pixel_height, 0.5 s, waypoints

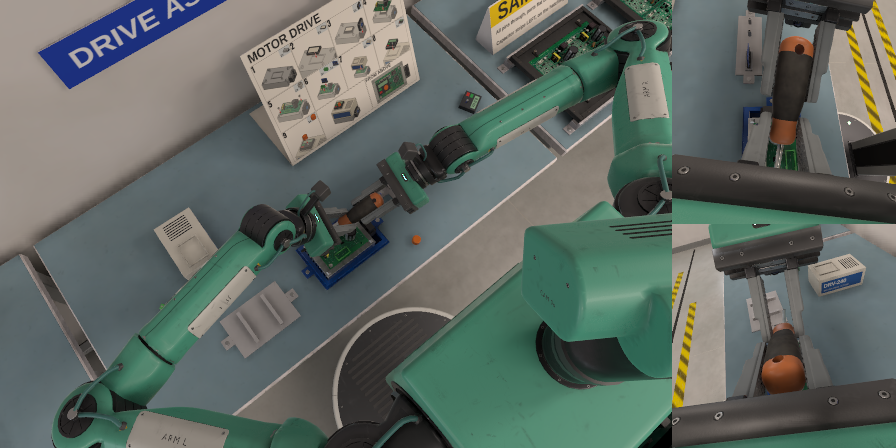R 59 881 350, -80 43 -42, -46 0 89, 32. L 24 892 331, 64 69 34, 46 1 -89, 26. Base. Camera 1064, 1 94 34, 100 -1 0

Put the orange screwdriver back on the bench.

R362208184500500500520 L344220172500500500486 B500500500
